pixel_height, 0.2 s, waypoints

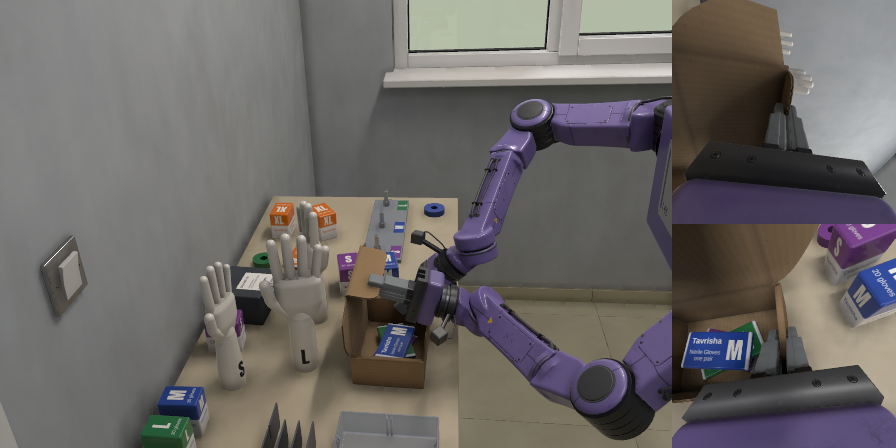R 87 845 1207, -70 71 11, 15 0 99, 13. L 25 709 1081, -96 -25 15, 25 -97 -4, 5. Base. Camera 896, -3 47 88, 100 6 0

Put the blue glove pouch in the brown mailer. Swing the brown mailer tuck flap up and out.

R401305044500500500495 L371283187500500501501 B500500500
